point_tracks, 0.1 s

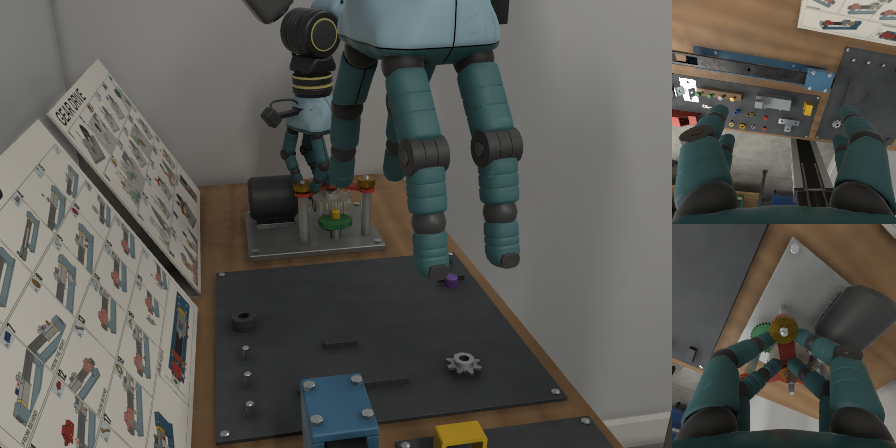R -32 -70 1011, 2 92 40, -68 -28 68, 17, tips 16 -16 132, 19 18 132, -19 12 130, -19 -10 130. L 41 -14 361, 2 92 39, -31 -37 88, 112, tips 19 66 131, 19 -66 131, -19 -66 131, -19 66 131. Base. Camera 1286, -2 -92 -39
0: (312.1, 101.7, 0.963)
1: (322.7, 180.9, 0.998)
2: (307.0, 175.3, 1.023)
3: (0.016, -0.016, 0.132)
4: (0.019, 0.018, 0.132)
5: (-0.019, 0.012, 0.130)
6: (-0.019, -0.010, 0.130)
10: (416.5, -33.9, 0.315)
11: (367.6, 163.8, 0.419)
12: (466.8, 244.6, 0.304)
13: (0.019, 0.066, 0.131)
14: (0.019, -0.066, 0.131)
15: (-0.019, -0.066, 0.131)
16: (-0.019, 0.066, 0.131)
base: (0.000, 0.000, 0.000)

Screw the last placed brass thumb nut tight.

0: (308.0, 103.2, 0.959)
1: (321.1, 183.7, 0.989)
2: (300.4, 176.4, 1.022)
3: (0.018, -0.024, 0.132)
4: (0.019, 0.024, 0.131)
5: (-0.019, 0.024, 0.131)
6: (-0.019, -0.023, 0.131)
10: (408.9, -29.7, 0.314)
11: (362.2, 167.4, 0.418)
12: (459.4, 249.8, 0.303)
base: (0.000, 0.000, 0.001)
